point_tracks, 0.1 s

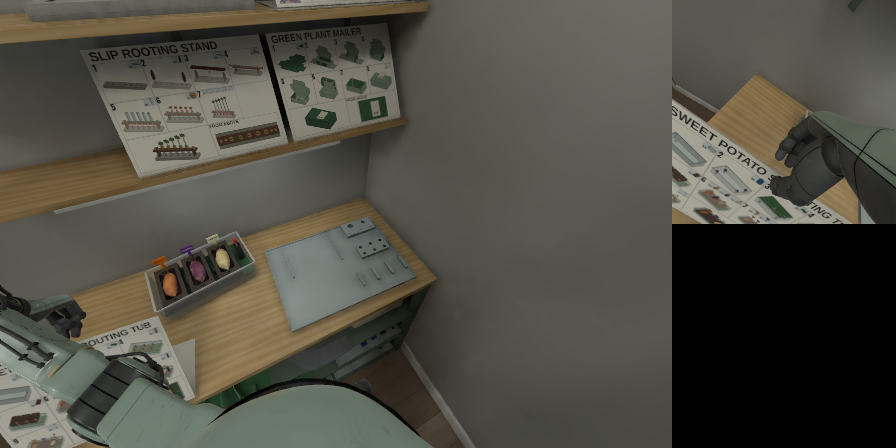R -688 295 652, 11 86 49, -35 -43 83, 25, tips 20 34 148, 31 78 150, 8 78 150, -14 48 80. Base. Camera 948, 0 -70 -71
0: (30.6, 305.9, 0.593)
1: (58.4, 346.7, 0.633)
2: (67.8, 332.5, 0.670)
3: (0.020, 0.034, 0.148)
4: (0.031, 0.078, 0.150)
5: (0.008, 0.078, 0.150)
6: (-0.014, 0.048, 0.080)
base: (0.000, 0.000, 0.000)

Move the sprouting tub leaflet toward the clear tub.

0: (34.1, 312.6, 0.597)
1: (61.5, 352.7, 0.637)
2: (70.6, 338.2, 0.675)
3: (0.019, 0.034, 0.148)
4: (0.031, 0.078, 0.149)
5: (0.008, 0.079, 0.150)
6: (-0.013, 0.048, 0.080)
